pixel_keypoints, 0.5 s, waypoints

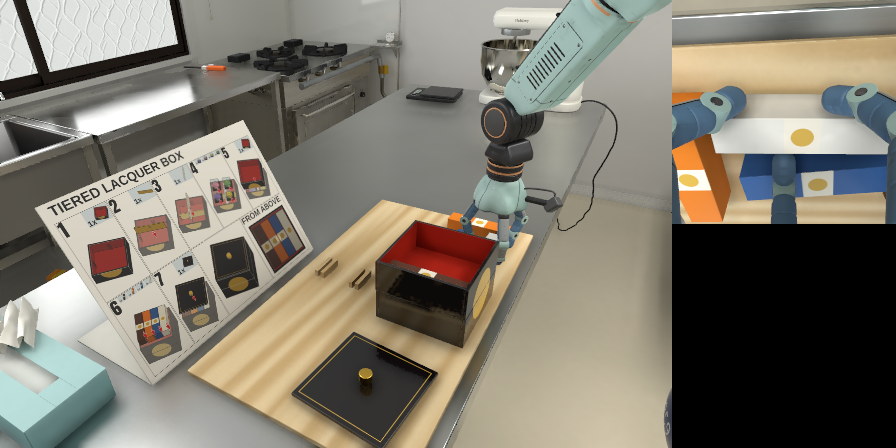R 300 43 911, 5 86 51, -91 25 -34, 56, tips 0 -37 147, 32 18 147, -30 17 146. Base. Camera 553, -4 -87 -50

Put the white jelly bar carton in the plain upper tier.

R662449501664527496645538506t500510498i490495498m508495498 B500500500
